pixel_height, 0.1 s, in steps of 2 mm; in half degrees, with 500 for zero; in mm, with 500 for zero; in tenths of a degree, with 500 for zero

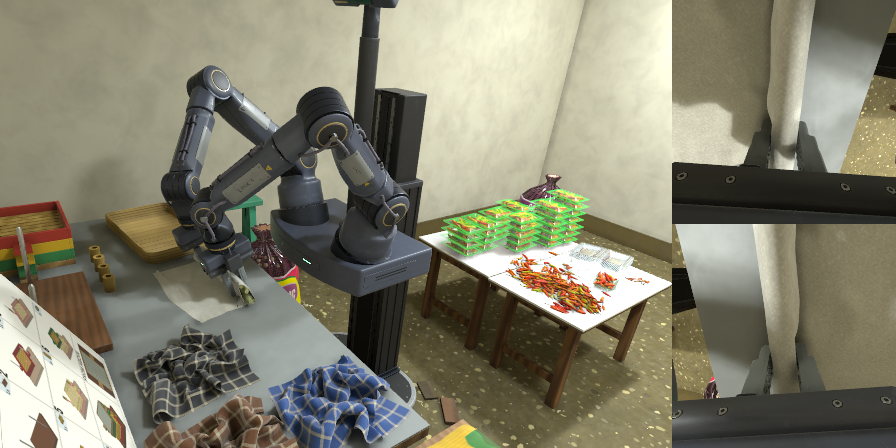R -281 587 1082, 23 96 18, -75 29 -59, 23. L -189 587 966, 23 96 18, 75 -29 59, 23. Base. Camera 1390, 3 39 92, 100 -7 0

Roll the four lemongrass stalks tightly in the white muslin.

R209261401500500500508 L237286401500500500508 B500500500
